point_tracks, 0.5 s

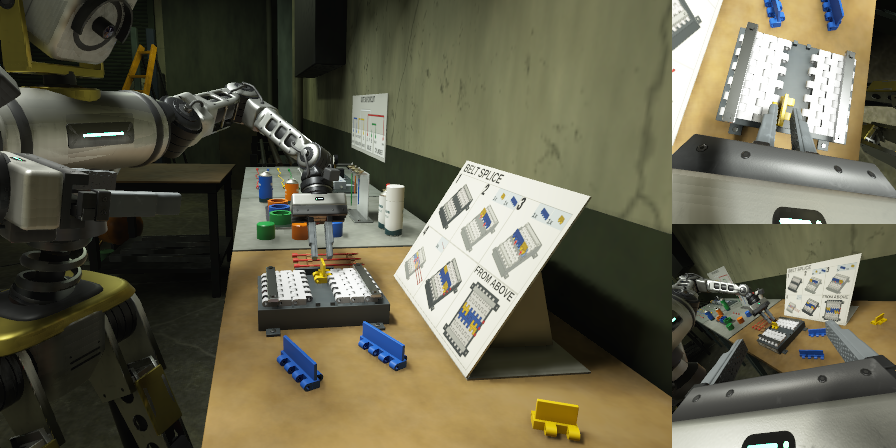R -208 -34 494, 60 -3 80, 78 24 -58, 110. L -28 57 957, 8 93 -35, -99 2 -17, 19. Base. Camera 1217, 2 -97 -24
0: (-3.6, 186.1, 0.397)
1: (100.5, 178.6, 0.531)
2: (169.4, 203.7, 0.456)
10: (316.9, 196.7, 0.999)
11: (311.3, 252.1, 0.954)
12: (330.7, 251.4, 0.960)
base: (0.000, 0.000, 0.000)

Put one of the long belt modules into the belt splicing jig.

0: (-3.7, 186.3, 0.397)
1: (100.4, 178.8, 0.531)
2: (169.3, 203.8, 0.456)
10: (318.0, 204.4, 0.886)
11: (315.7, 269.0, 0.844)
12: (341.7, 266.3, 0.860)
